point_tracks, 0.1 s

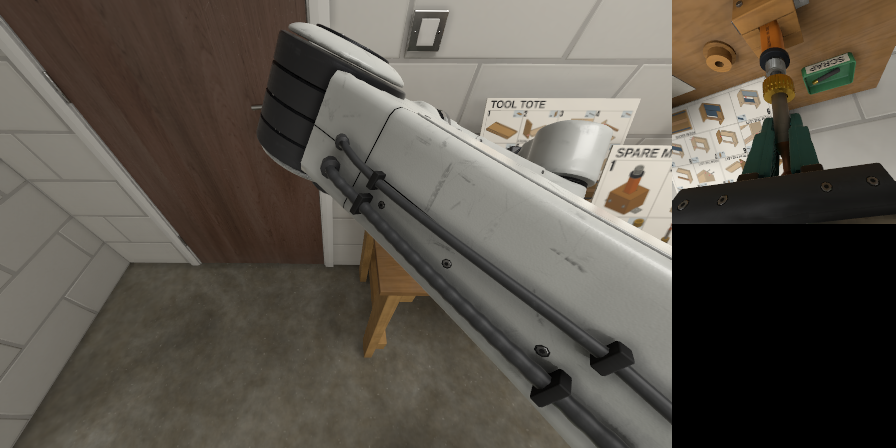R 341 -94 549, 15 0 99, -98 -16 14, 17. Base. Head -25 50. Camera 556, 0 -64 -77
0: (517.8, 170.1, 0.430)
1: (494.8, 182.5, 0.546)
2: (477.5, 180.2, 0.552)
base: (0.000, 0.000, 0.000)
head: (-0.429, 0.874)

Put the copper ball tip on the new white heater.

0: (512.7, 177.5, 0.442)
1: (487.5, 187.5, 0.560)
2: (478.1, 186.2, 0.563)
head: (-0.431, 0.874)
